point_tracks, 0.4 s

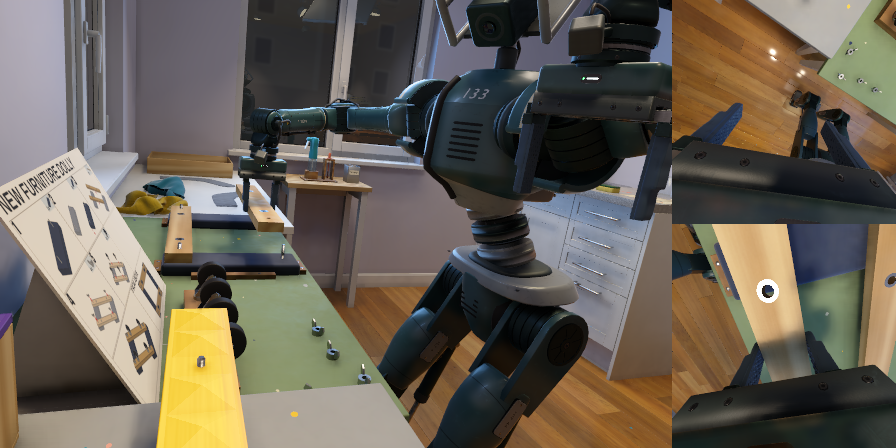R -191 -42 1141, -12 97 23, -95 -4 -32, 55. L 240 -31 457, -11 97 23, -56 -26 79, 110. Base. Camera 370, 11 -97 -23
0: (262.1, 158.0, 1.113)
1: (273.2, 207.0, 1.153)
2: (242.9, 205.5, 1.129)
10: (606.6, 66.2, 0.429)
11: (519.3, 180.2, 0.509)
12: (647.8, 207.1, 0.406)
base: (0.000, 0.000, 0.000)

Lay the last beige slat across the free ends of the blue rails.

0: (276.5, 167.1, 1.164)
1: (284.7, 213.5, 1.203)
2: (260.2, 212.4, 1.183)
10: (606.9, 66.2, 0.429)
11: (519.5, 180.3, 0.508)
12: (648.2, 207.2, 0.406)
